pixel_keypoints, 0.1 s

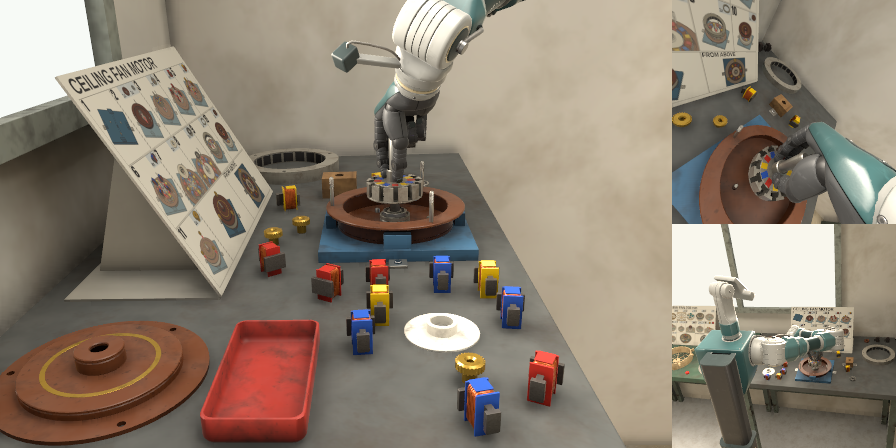R 83 -77 890, 4 94 35, -21 -33 92, 13, tips 15 31 124, 24 59 126, 6 60 125, -10 43 56, -22 42 51. Base. Camera 332, -4 -94 -34

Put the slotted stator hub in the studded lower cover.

R557296502559425508555420495t502524491i497486495m500489495r500500500l500500500 B500500500
